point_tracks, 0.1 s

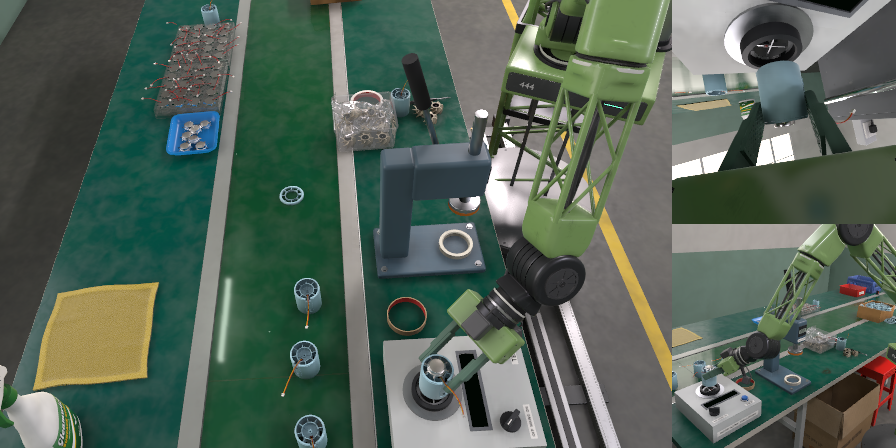R 161 244 879, -66 73 20, 55 64 -54, 51. Base. Camera 1738, -5 -62 -78
0: (487.1, 322.3, 0.855)
1: (420.7, 356.8, 0.898)
2: (448.9, 391.2, 0.860)
base: (0.000, 0.000, 0.000)

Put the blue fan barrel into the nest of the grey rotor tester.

0: (486.8, 323.6, 0.854)
1: (422.1, 360.4, 0.894)
2: (446.5, 390.1, 0.861)
